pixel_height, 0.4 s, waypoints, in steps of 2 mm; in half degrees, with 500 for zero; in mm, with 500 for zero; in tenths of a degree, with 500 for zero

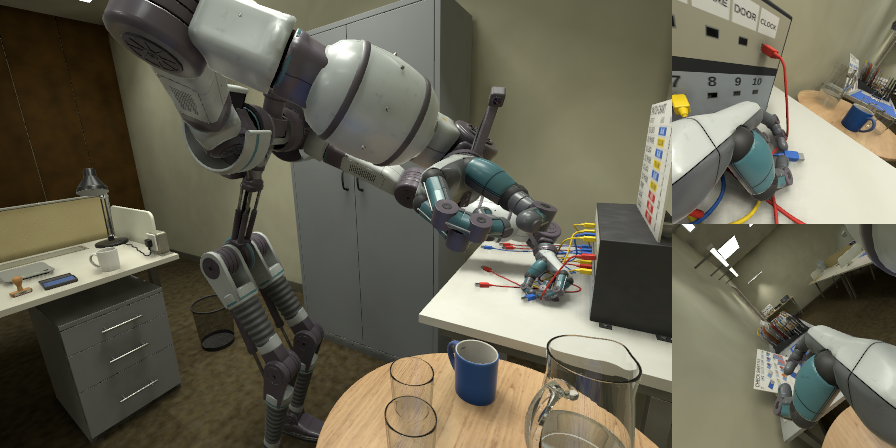R 163 93 289, 34 34 -88, -93 0 -36, 7, tips 24 39 133, 26 78 135, 9 54 93. L 529 470 858, -70 64 -30, -39 1 92, 0, tips 25 -46 133, 33 -74 135, 9 -56 82. Base. Camera 1251, -2 24 97, 100 7 0

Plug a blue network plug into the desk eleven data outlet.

R522234579500500500501t500500500i500500500m500500499 L525299390501500502501t502481489i497517491m500500497 B500500500
